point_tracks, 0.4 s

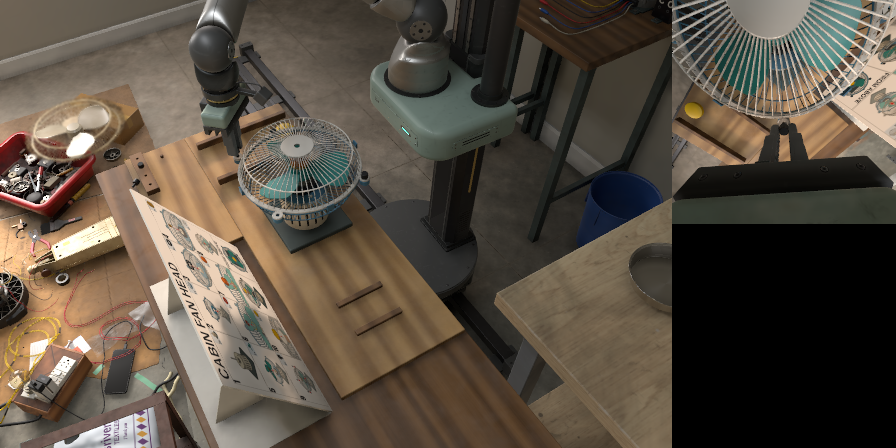R -204 -156 1186, 4 65 76, -27 74 -62, 12. Base. Camera 1797, -4 -65 -76
0: (222.2, 96.9, 1.095)
1: (236.5, 140.2, 1.196)
2: (230.5, 150.8, 1.176)
base: (0.000, 0.000, 0.000)

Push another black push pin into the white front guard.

0: (222.7, 100.4, 1.100)
1: (235.6, 145.3, 1.197)
2: (231.9, 151.8, 1.185)
